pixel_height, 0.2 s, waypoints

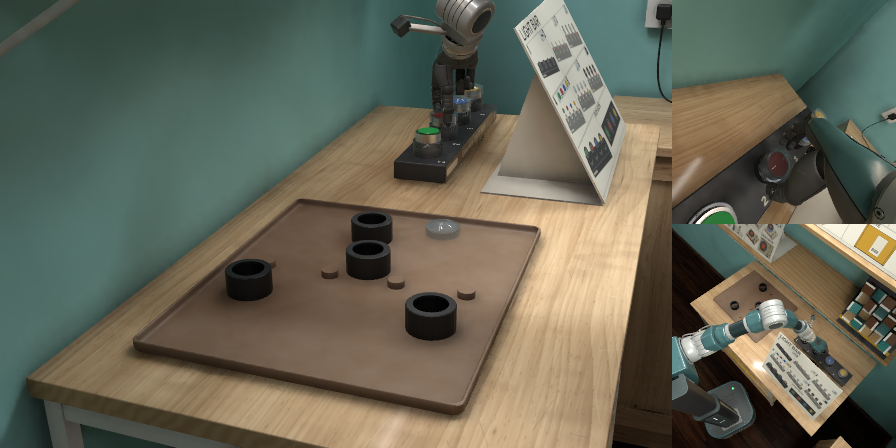R 181 411 1466, 0 100 0, -1 0 100, 58, tips 15 10 125, 24 83 126, 7 83 125, -10 40 66, -21 40 59. Base. Camera 494, -1 39 92, 100 3 0

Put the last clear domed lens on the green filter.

R443101102500498500499t500499500i500500500m500500500l500499501 B500500500
